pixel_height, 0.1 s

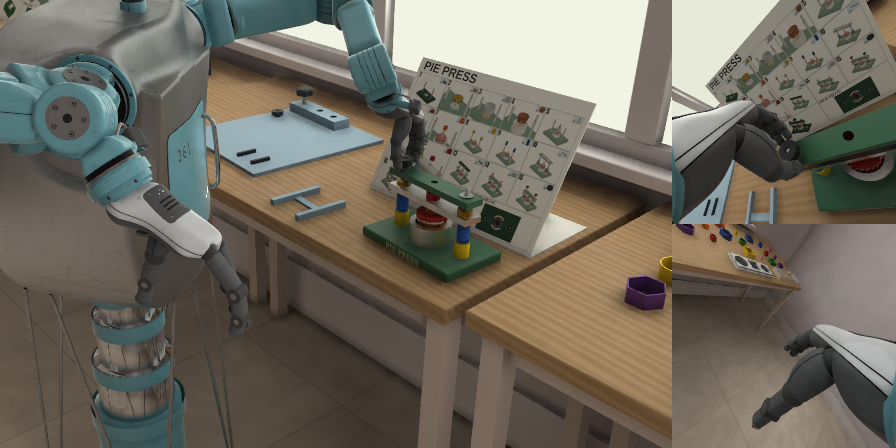R -145 453 718, 0 100 0, 92 0 -40, 96, tips 15 -12 123, 21 106 124, 4 106 125. L 136 557 1403, 1 100 1, -54 2 -84, 36, tips 15 -21 124, 24 -72 125, 6 -72 126. Base. Camera 710, 1 44 90, 100 -1 0

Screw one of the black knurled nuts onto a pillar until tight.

R190305258500500500500 L404157155501448501499t500500500i500500500m500500500 B500500500
